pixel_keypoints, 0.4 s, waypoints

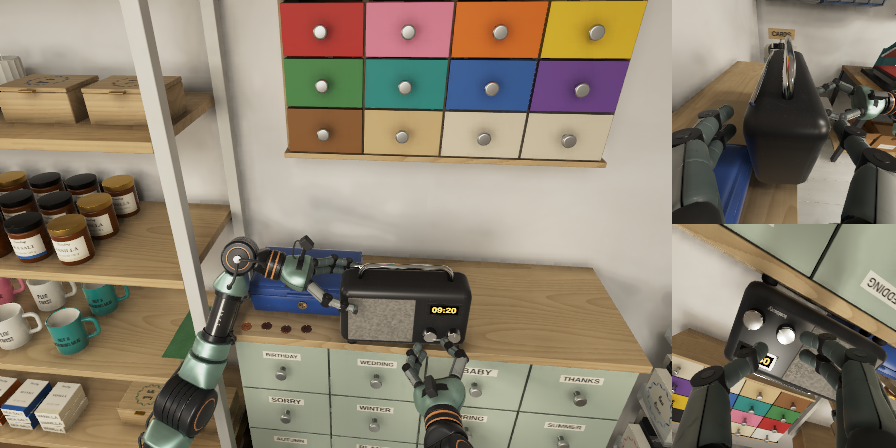R 186 240 884, 7 -51 86, -86 41 32, 34, tips 0 -26 145, 12 25 146, -12 25 147. L 33 130 943, 95 29 9, -7 50 -86, 110, tips 0 64 145, 12 -63 147, -12 -63 147. Camera 1715, -2 -86 -50

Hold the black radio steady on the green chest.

R608699434612618442588631441t500500500i500500500m500499500 L456506445513562438516505451t500500500i500500500m500500500
